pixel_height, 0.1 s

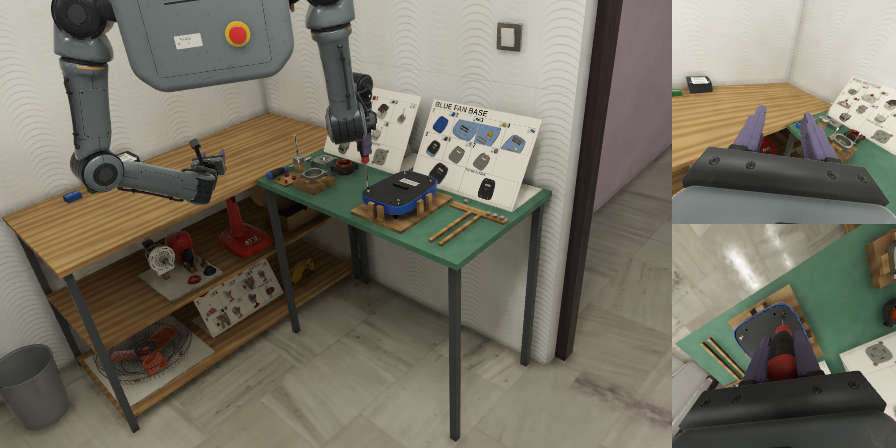R 13 701 1645, 0 100 0, -43 -1 90, 30. L -466 662 1622, -6 6 100, 100 0 6, 50. Base. Camera 933, -6 51 86, 99 11 0

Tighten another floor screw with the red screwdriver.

R363149230500557500470 L212155272 B500500500
